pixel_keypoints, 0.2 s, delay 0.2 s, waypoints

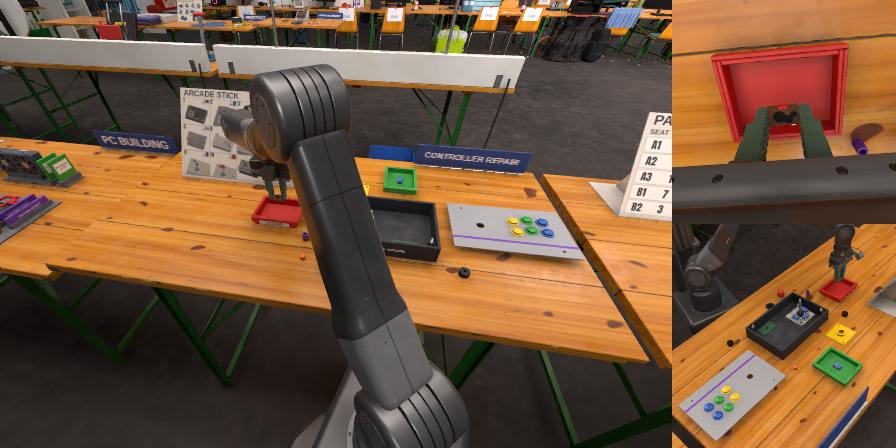R -170 -84 830, 0 74 67, 98 12 -13, 27. Base. Camera 568, 0 -74 -67

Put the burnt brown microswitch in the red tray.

R437420535437471531449473533 B500500500
